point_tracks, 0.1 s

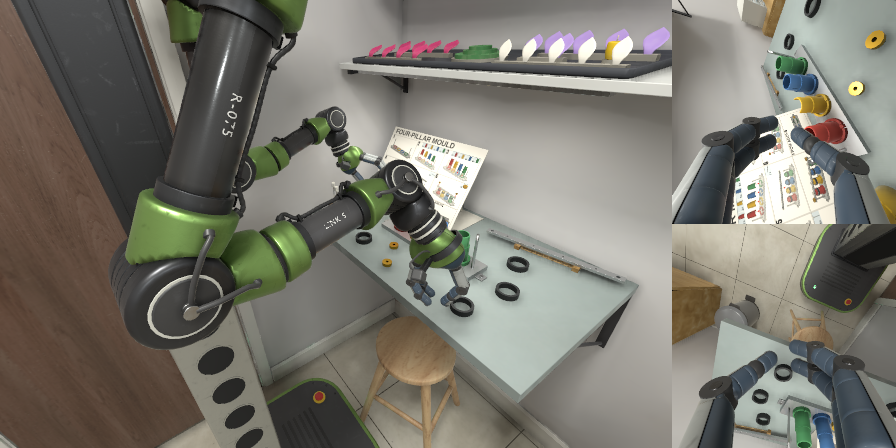R 190 137 611, 17 83 54, -85 -15 51, 13, tips 0 -16 146, 12 14 147, -12 14 147. L 142 -138 996, 85 53 -3, -42 71 57, 14, tips 0 16 146, 12 -15 146, -12 -15 146. Base. Camera 1484, -8 -85 -52
0: (435.3, 245.4, 0.546)
1: (444.7, 297.8, 0.602)
2: (427.1, 293.2, 0.619)
3: (0.000, -0.016, 0.146)
4: (0.012, 0.014, 0.147)
5: (-0.012, 0.014, 0.147)
10: (348.1, 157.9, 0.999)
11: (378.4, 182.6, 1.006)
12: (383.9, 174.0, 0.987)
13: (0.000, 0.016, 0.146)
14: (0.012, -0.015, 0.146)
15: (-0.012, -0.015, 0.146)
base: (0.000, 0.000, 0.000)

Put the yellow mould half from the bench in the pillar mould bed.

0: (435.3, 245.4, 0.546)
1: (444.6, 297.7, 0.602)
2: (427.2, 293.2, 0.619)
4: (0.012, 0.014, 0.146)
5: (-0.012, 0.014, 0.146)
10: (356.7, 150.4, 1.046)
11: (373.8, 183.4, 1.068)
12: (380.6, 179.2, 1.042)
13: (0.000, 0.016, 0.145)
